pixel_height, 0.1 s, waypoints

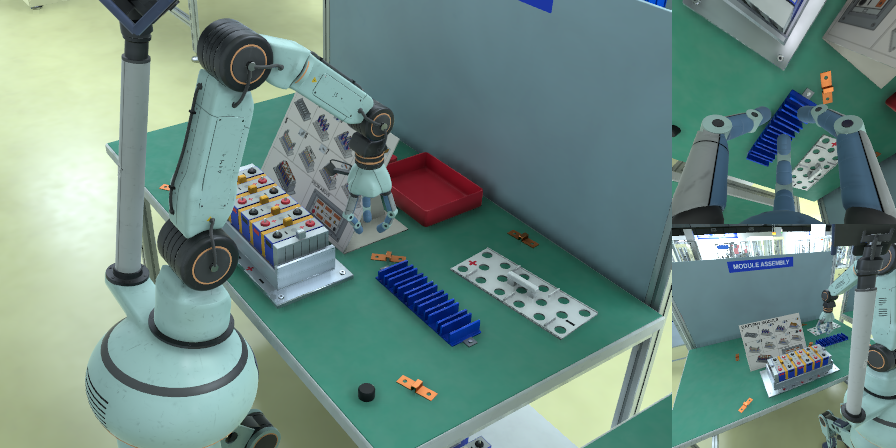R 73 991 1471, 2 100 0, 81 -2 58, 36, tips 0 -26 147, 23 13 147, -22 13 147. Base. Camera 1153, 0 56 83, 100 0 0

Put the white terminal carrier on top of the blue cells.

R414231145501505498501t500499501i500500500m500500500 B500500500
